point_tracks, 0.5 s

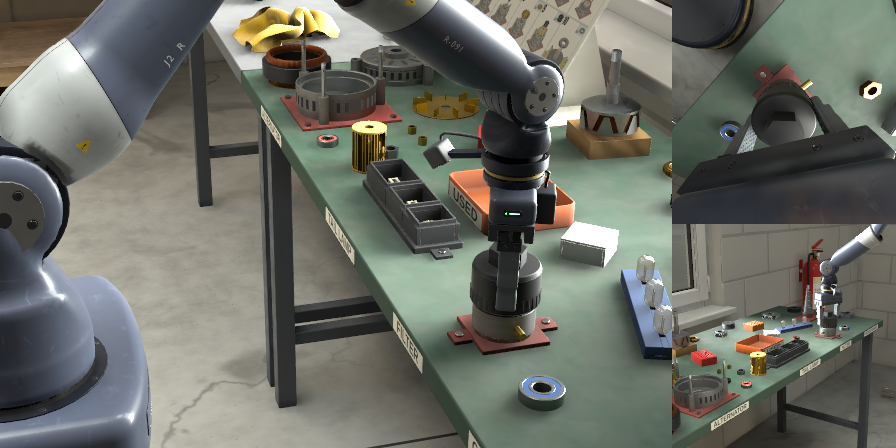R 187 62 1228, 0 90 43, 14 -42 89, 75. Camera 649, 0 -90 -43
0: (512.5, 178.9, 1.177)
1: (505.1, 300.8, 1.185)
2: (505.6, 259.8, 1.271)

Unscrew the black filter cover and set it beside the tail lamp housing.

0: (510.6, 178.9, 1.176)
1: (537.4, 289.2, 1.207)
2: (472.2, 269.9, 1.248)
